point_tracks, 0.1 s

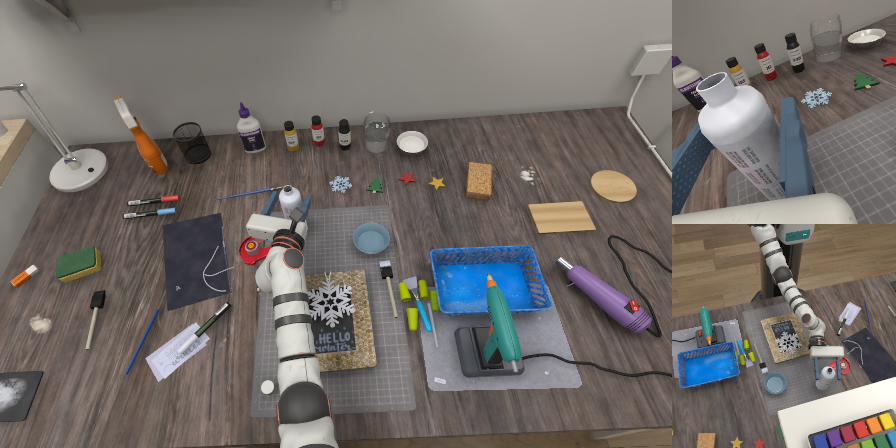R -74 -51 922, 25 -74 62, 97 17 -18, 72. Camera 847, -6 -56 -82
0: (287.8, 240.4, 0.848)
1: (285.9, 198.5, 0.931)
2: (322.6, 204.6, 0.914)

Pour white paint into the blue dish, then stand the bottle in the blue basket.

0: (286.6, 241.9, 0.861)
1: (285.3, 200.6, 0.943)
2: (320.5, 206.5, 0.927)
